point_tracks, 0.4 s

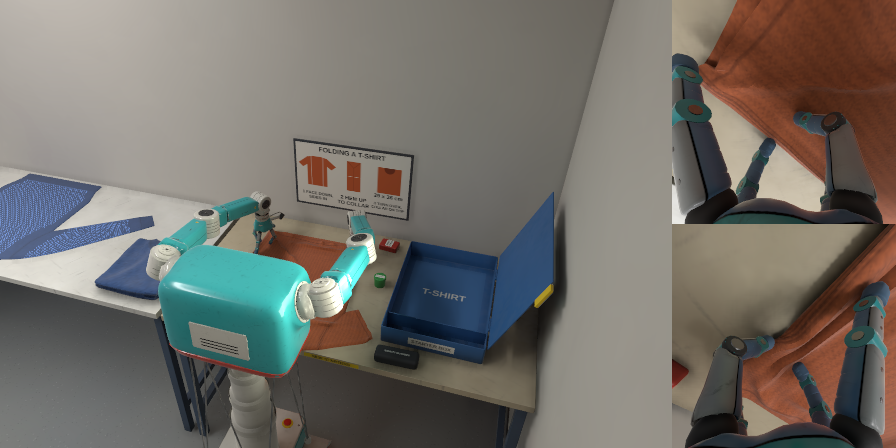R 90 149 2284, 3 80 60, -95 -16 27, 33, tips 0 -23 123, 93 0 111, 0 23 123, -91 0 113. L -312 75 2392, 1 80 61, 95 18 -26, 33, tips 0 23 123, 96 0 108, 0 -23 123, -91 0 113. Base. Camera 1456, -1 -82 -58
0: (356.1, 236.2, 2.211)
1: (362.5, 259.7, 2.277)
2: (350.4, 257.4, 2.291)
3: (0.000, -0.023, 0.123)
4: (0.093, 0.000, 0.111)
5: (0.000, 0.023, 0.123)
6: (-0.091, 0.000, 0.113)
10: (261.5, 218.1, 2.319)
11: (269.6, 241.1, 2.385)
12: (258.7, 238.8, 2.398)
13: (0.000, 0.023, 0.123)
14: (0.096, 0.000, 0.108)
15: (0.000, -0.023, 0.123)
16: (-0.091, 0.000, 0.113)
base: (0.000, 0.000, 0.000)

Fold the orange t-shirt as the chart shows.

0: (356.3, 236.6, 2.212)
1: (362.7, 260.1, 2.278)
2: (350.5, 257.8, 2.292)
4: (0.096, 0.000, 0.108)
6: (-0.095, 0.000, 0.109)
10: (261.5, 218.5, 2.320)
11: (269.6, 241.5, 2.386)
12: (258.7, 239.2, 2.400)
16: (-0.095, 0.000, 0.109)
